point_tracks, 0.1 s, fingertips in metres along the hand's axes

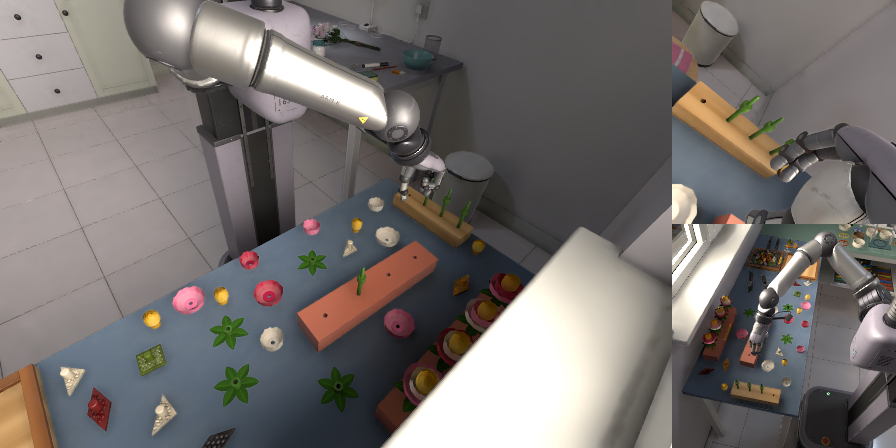R 152 -61 636, -7 72 69, 89 -28 37, 36, tips 13 15 105, 20 64 105, 5 64 106, -8 34 56. Base. Camera 549, 6 -71 -70
0: (430.5, 134.9, 0.553)
1: (402.1, 194.7, 0.626)
2: (425.4, 187.7, 0.647)
3 thumb: (0.013, 0.015, 0.105)
4 index: (0.020, 0.064, 0.105)
5 middle: (0.005, 0.064, 0.106)
6 ring: (-0.008, 0.034, 0.056)
base: (0.000, 0.000, 0.000)

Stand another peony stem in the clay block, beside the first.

0: (443.0, 121.1, 0.591)
1: (417.0, 180.3, 0.662)
2: (435.1, 171.2, 0.688)
3 thumb: (0.013, 0.014, 0.105)
6 ring: (-0.008, 0.034, 0.055)
